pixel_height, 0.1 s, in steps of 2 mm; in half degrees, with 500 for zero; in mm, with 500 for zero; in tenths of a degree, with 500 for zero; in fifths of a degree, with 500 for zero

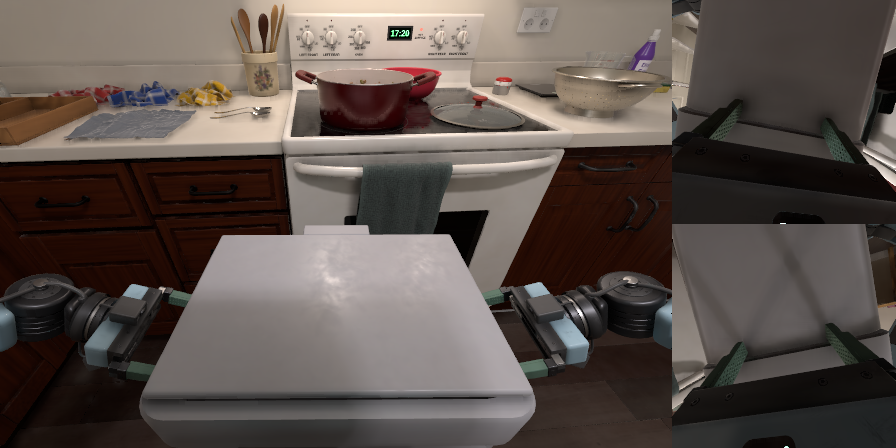R 227 411 271, -93 37 -1, 1 0 -100, 110. L -223 412 269, 93 37 1, -1 0 100, 110. Base. Head 0 35. Camera 1174, 0 58 81, 100 0 0

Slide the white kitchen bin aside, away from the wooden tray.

R471336382500500501500 L204338381500501499500 B500496500
